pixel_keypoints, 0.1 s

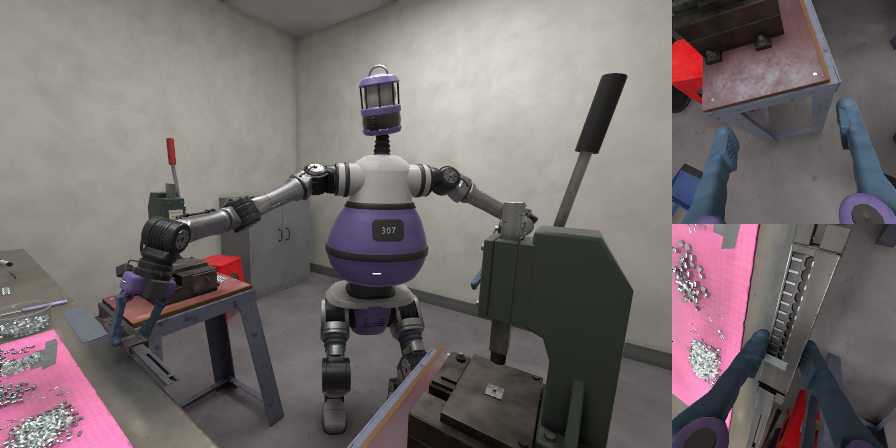R -405 222 589, -26 95 -17, 56 29 78, 29. L 445 182 833, -46 78 -43, -79 -13 61, 100. Camera 1107, 1 -99 -16

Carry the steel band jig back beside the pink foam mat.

R317581501289670521300670482 L667543501635588501683605501
